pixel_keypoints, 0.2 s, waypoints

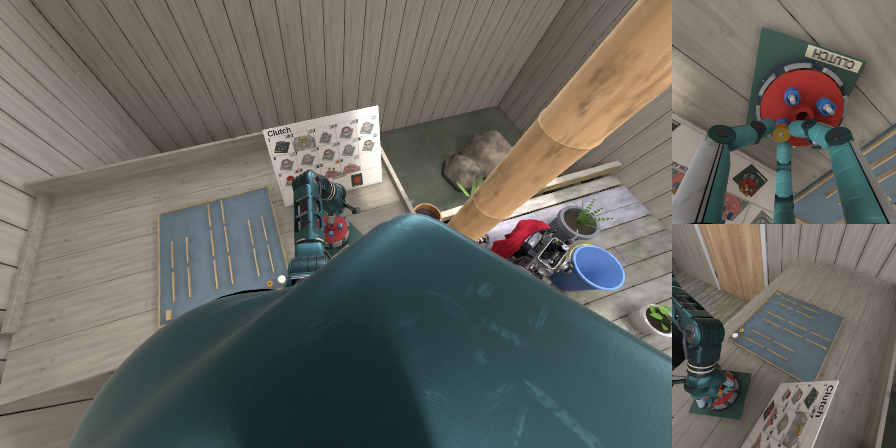R -14 -29 904, 0 46 89, -89 41 -21, 21, tips 0 -21 152, 13 8 151, -17 10 152. Base. Head -53 63. Camera 885, 0 -46 -89

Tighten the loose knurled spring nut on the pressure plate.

R494459500498483501492490500t500501500i499500500m500500500 B500500500 E501500
